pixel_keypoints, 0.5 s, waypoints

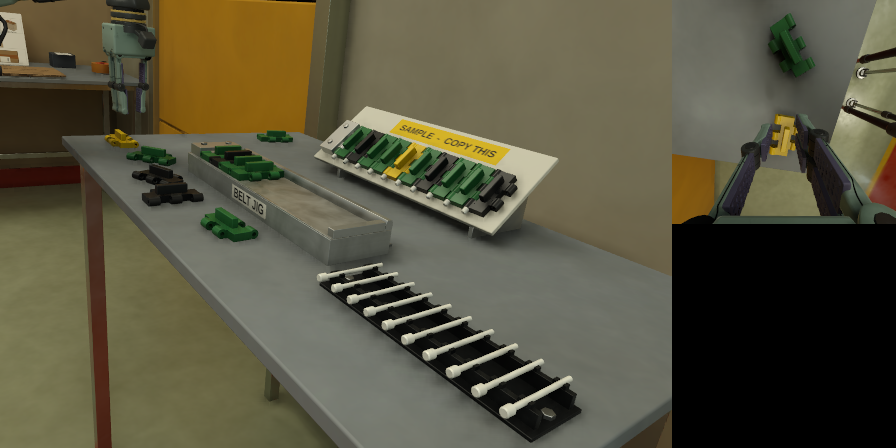R -412 -242 1066, -11 94 33, -69 17 -70, 30. Base. Camera 269, 11 -94 -34

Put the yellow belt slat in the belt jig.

R282253538296343534271342540 B500500500
